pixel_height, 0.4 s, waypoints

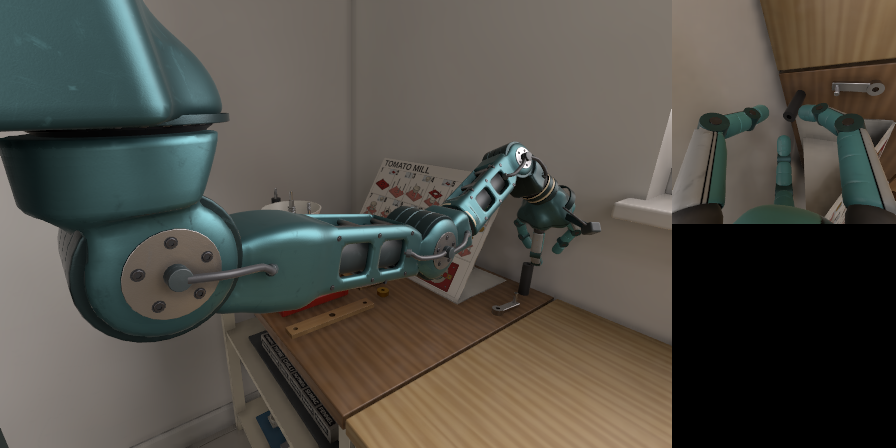R 433 295 685, 27 91 33, -96 22 18, 41, tips 0 -29 153, 25 14 153, -25 14 152. Base. Camera 420, 0 32 95, 100 1 0

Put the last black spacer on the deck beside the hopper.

R531250109493483487499t500500500i500500500m500500500 B500500500
